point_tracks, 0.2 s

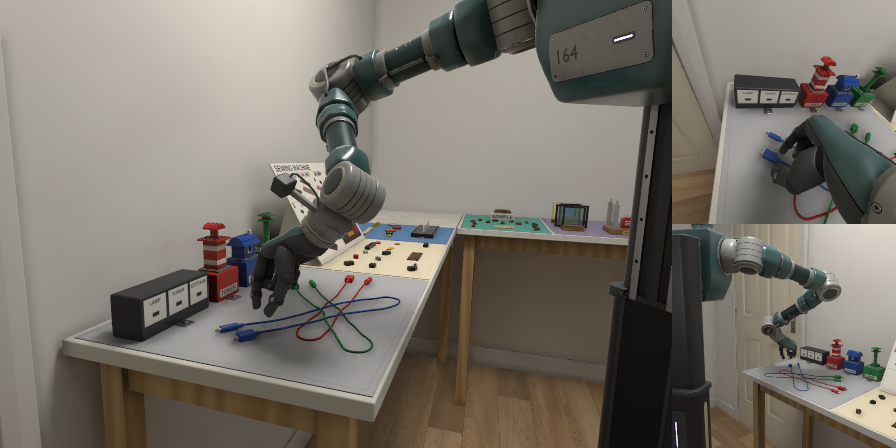R -112 123 660, -31 95 -9, -63 -13 77, 12, tips 16 27 124, 16 63 124, 6 44 73, -10 40 65, -21 39 59. Base. Camera 281, 1 -99 -15
0: (286.9, 229.0, 0.671)
1: (267.4, 305.8, 0.648)
2: (257.2, 300.2, 0.673)
3: (0.016, 0.027, 0.124)
4: (0.016, 0.063, 0.124)
5: (0.006, 0.044, 0.073)
6: (-0.010, 0.040, 0.065)
7: (-0.021, 0.039, 0.059)
base: (0.000, 0.000, 0.000)

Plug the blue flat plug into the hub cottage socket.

0: (288.7, 234.4, 0.683)
1: (268.0, 309.5, 0.662)
2: (259.3, 303.6, 0.688)
3: (0.015, 0.025, 0.125)
4: (0.015, 0.068, 0.125)
5: (0.006, 0.044, 0.074)
6: (-0.010, 0.040, 0.066)
7: (-0.021, 0.039, 0.060)
